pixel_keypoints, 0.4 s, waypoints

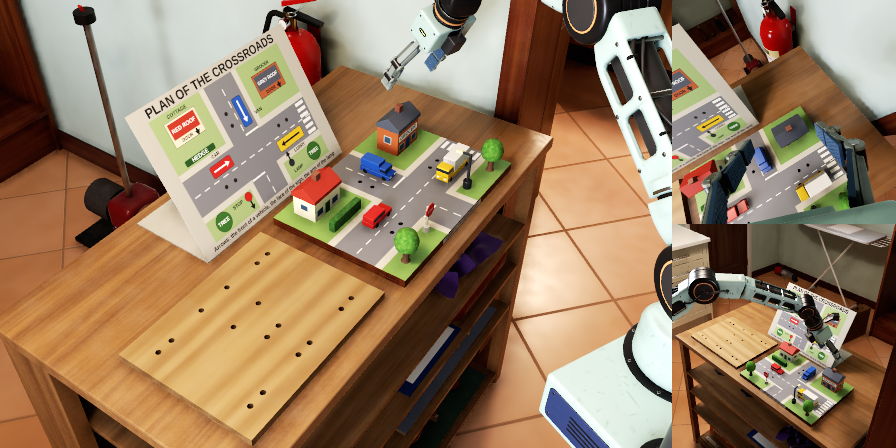R 147 -299 1506, -29 39 88, 79 -42 45, 102. Camera 985, -2 -75 -66

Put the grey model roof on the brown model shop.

R602219484554289487603260485
